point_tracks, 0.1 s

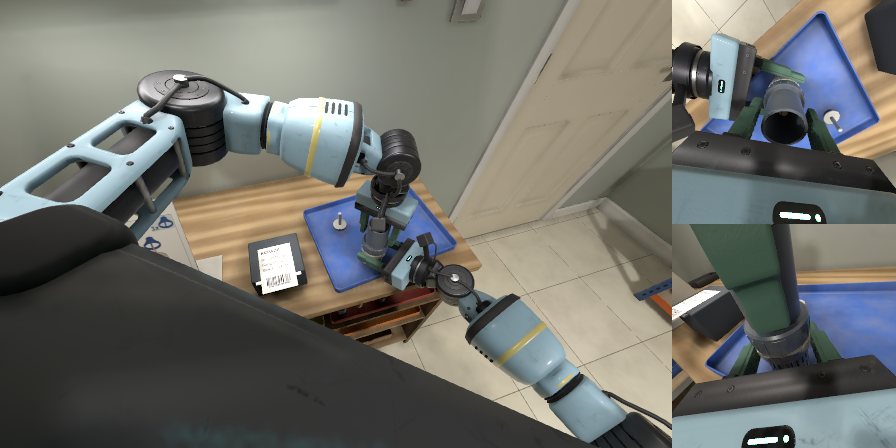R 86 59 639, -75 -32 57, 63 -61 49, 60. L 96 21 579, -2 62 79, -85 -43 32, 60. Base. Head 23 52. Camera 586, 0 -62 -78
0: (413.7, 266.6, 0.571)
1: (360.0, 257.4, 0.620)
2: (378.0, 236.5, 0.659)
10: (386.2, 195.2, 0.485)
11: (361.4, 224.7, 0.592)
12: (393.1, 240.1, 0.567)
base: (0.000, 0.000, 0.000)
head: (0.400, 0.900)

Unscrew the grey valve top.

0: (413.8, 266.6, 0.571)
1: (361.3, 255.9, 0.622)
2: (376.9, 237.7, 0.656)
10: (386.0, 195.1, 0.485)
11: (366.9, 220.2, 0.601)
12: (387.6, 245.0, 0.558)
head: (0.399, 0.898)
